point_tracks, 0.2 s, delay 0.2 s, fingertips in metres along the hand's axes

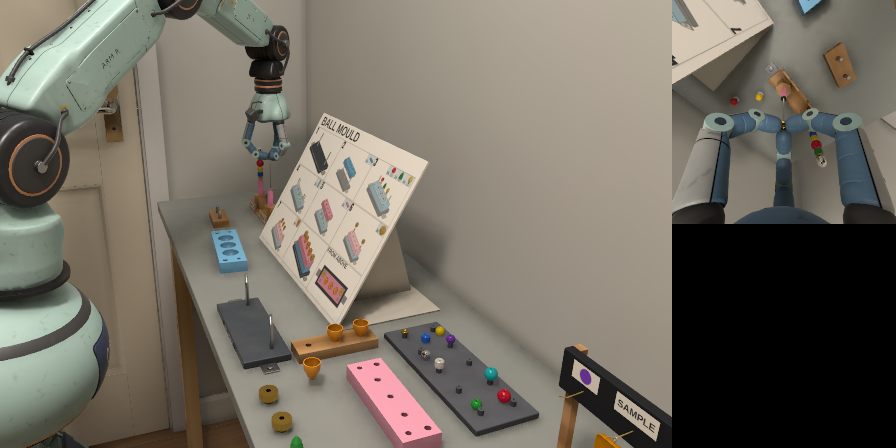R -147 -145 1406, -1 94 35, -68 -27 69, 7, tips 0 -12 132, 10 5 132, -9 5 132. Base. Camera 514, 1 -93 -35
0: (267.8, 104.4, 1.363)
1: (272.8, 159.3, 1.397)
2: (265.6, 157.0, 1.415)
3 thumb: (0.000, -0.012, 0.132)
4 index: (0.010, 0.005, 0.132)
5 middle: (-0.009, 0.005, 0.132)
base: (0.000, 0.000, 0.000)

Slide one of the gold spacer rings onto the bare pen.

0: (267.9, 107.7, 1.366)
1: (271.9, 162.1, 1.401)
2: (266.5, 160.3, 1.415)
3 thumb: (0.000, -0.008, 0.130)
4 index: (0.006, 0.003, 0.129)
5 middle: (-0.007, 0.003, 0.130)
